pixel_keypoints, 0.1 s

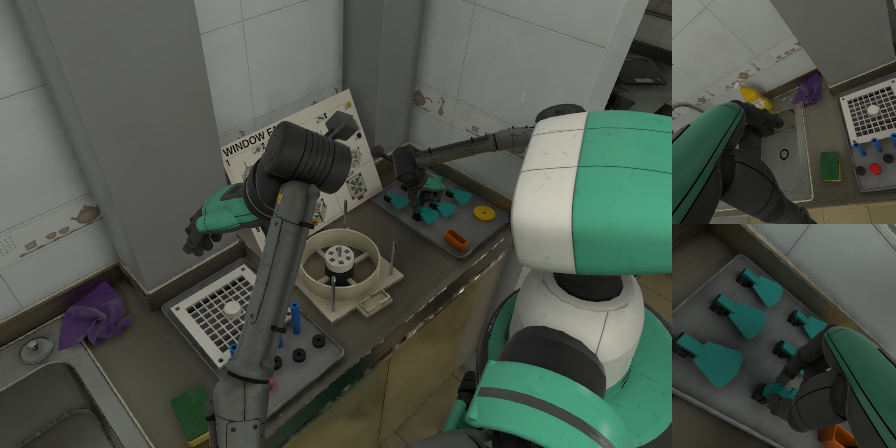R 218 -49 1350, -2 73 68, 72 -46 51, 1, tips 15 36 124, 16 59 125, 6 44 66, -10 41 59, -21 41 54. L -110 37 649, 0 73 69, 87 34 -36, 96, tips 15 12 123, 21 -106 124, 4 -106 125, -13 -107 122, -28 -104 102. Base. Camera 1719, 1 -73 -69

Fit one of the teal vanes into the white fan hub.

R582414483575471485577467482t500508498i501492498m500501498r499501499l500501498 L401431499 B500500500
